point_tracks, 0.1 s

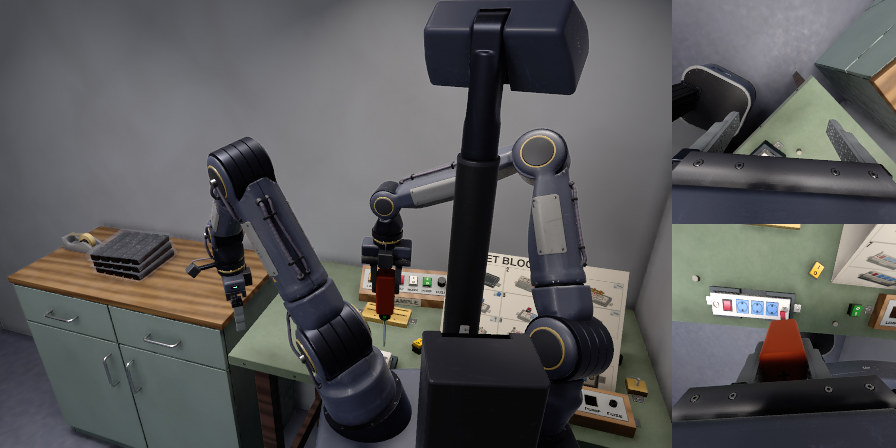R 117 150 1117, 2 90 43, 99 5 -16, 42. L -246 219 1176, 3 90 43, -32 -40 86, 110. Base. Camera 877, -3 -90 -43
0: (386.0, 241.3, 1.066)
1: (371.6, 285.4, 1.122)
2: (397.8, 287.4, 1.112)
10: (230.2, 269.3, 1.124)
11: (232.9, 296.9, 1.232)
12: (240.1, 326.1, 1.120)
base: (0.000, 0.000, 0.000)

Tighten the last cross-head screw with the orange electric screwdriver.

0: (386.3, 246.0, 1.070)
1: (374.1, 289.8, 1.126)
2: (395.8, 291.5, 1.117)
10: (230.3, 269.3, 1.124)
11: (233.0, 296.9, 1.232)
12: (240.2, 326.1, 1.120)
